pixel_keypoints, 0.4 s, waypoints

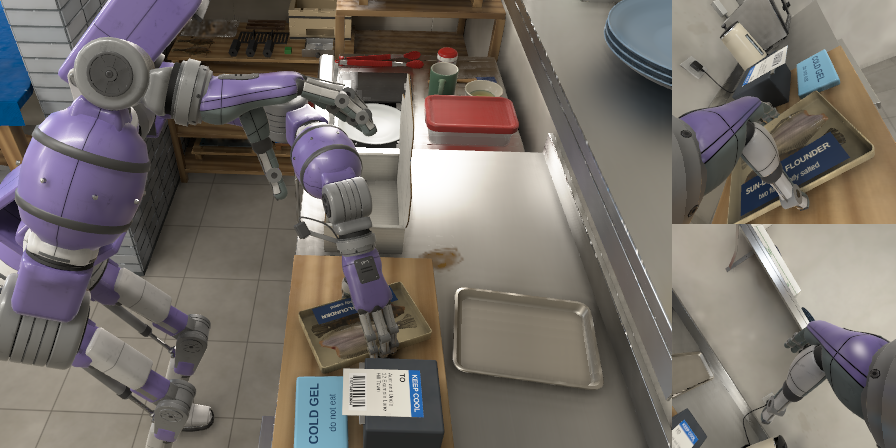R -17 -74 655, 60 73 34, 79 -60 -11, 96, tips 15 -12 123, 21 106 124, 4 106 125, -13 107 122. L 43 176 1030, 1 76 65, -36 -61 71, 96, tips 15 22 117, 21 -115 118, 4 -114 121, -13 -114 118. Base. Camera 885, 0 -73 -68

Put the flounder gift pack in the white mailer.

R413266500t500500500i500500500m500500500r500500500 L526566486511605487539678487t499492503i500508504m500505502r500505502 B500500500
